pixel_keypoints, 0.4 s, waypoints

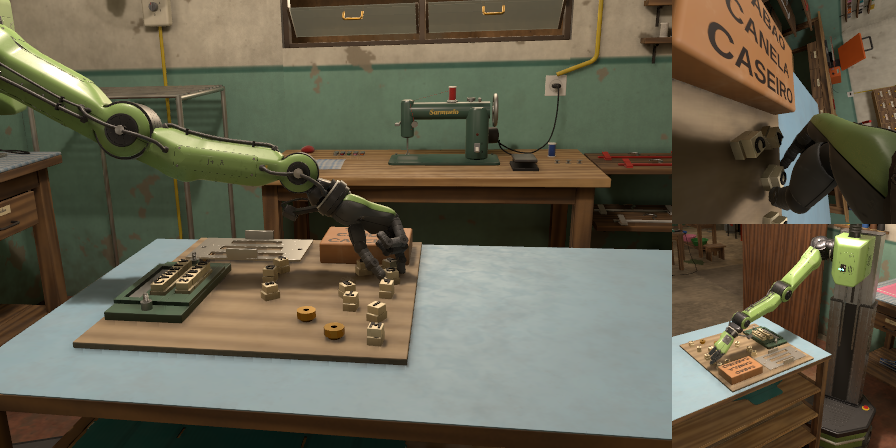R 91 75 1086, 36 89 -28, 83 -18 52, 15, tips 15 26 124, 15 68 125, 7 44 74, -10 40 66. Base. Camera 407, -3 -96 -27

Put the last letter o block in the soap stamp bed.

R526471500546567502559563498t500507500i500492500m500500500r500500500 B500500500
